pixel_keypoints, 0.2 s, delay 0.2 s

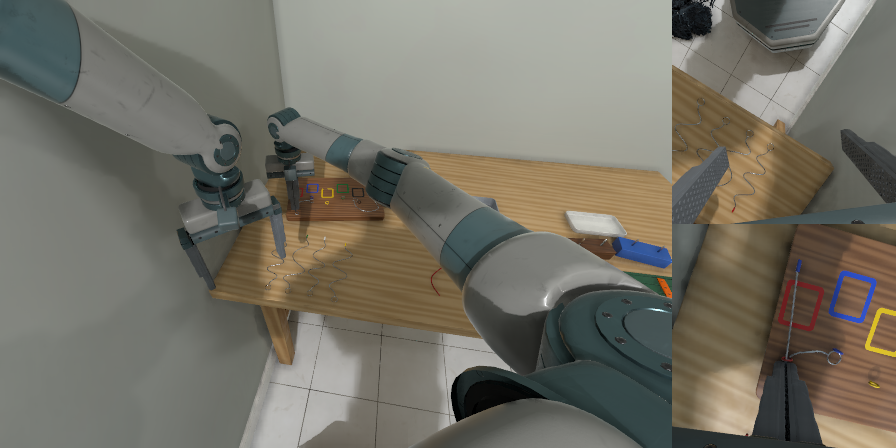R -126 -60 927, 0 71 70, 99 -8 9, 1. L -169 78 573, 0 71 70, -85 37 -37, 128. Camera 640, 0 -71 -70

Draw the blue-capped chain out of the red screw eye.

R455438438457488444461487443 L395492500371585500446537500
